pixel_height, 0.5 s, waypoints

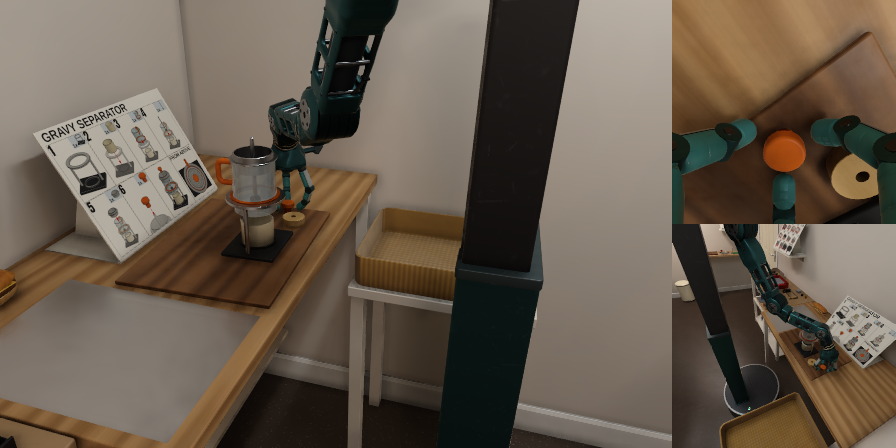R -114 553 1249, 0 100 0, 13 0 -99, 48, tips 0 -33 152, 28 16 152, -28 16 151. Base. Camera 589, 0 44 90, 100 -1 0

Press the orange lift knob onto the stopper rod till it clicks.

R287201036500500500487t500507501i494497501m506497501 B500500500
